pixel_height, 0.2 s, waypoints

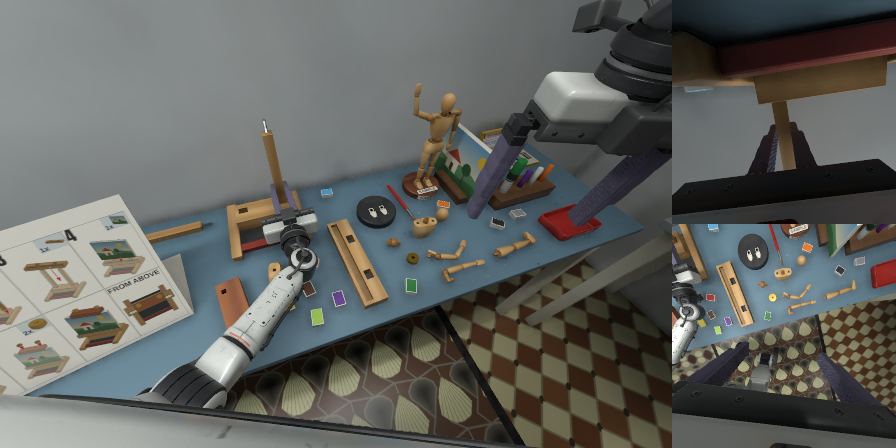R 261 264 238, 0 100 0, 100 0 -9, 128. L -158 500 535, -32 0 95, -95 0 -32, 23. Base. Camera 607, 0 78 63, 100 0 0

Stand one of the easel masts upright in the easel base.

R526210343 L279190096499500500477 B500500500
